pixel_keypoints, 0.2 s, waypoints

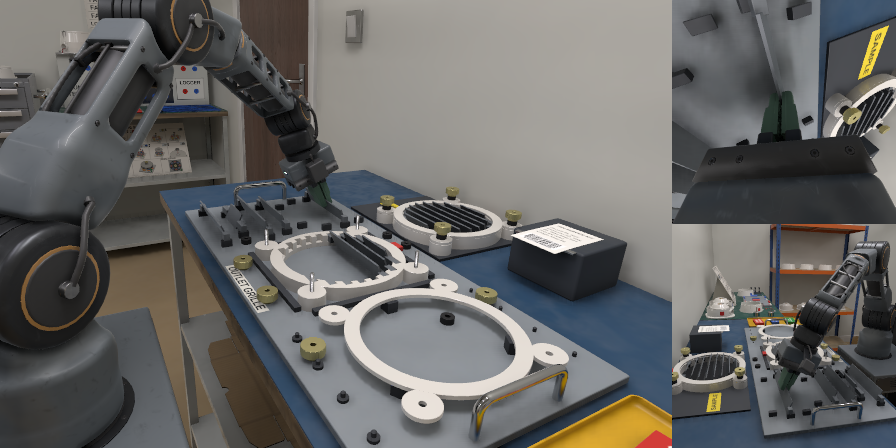R -28 -53 946, 33 80 50, 83 -50 26, 2. Base. Camera 1129, 3 -94 -35

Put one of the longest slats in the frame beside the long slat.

R464377498482458499489453497 B500500500
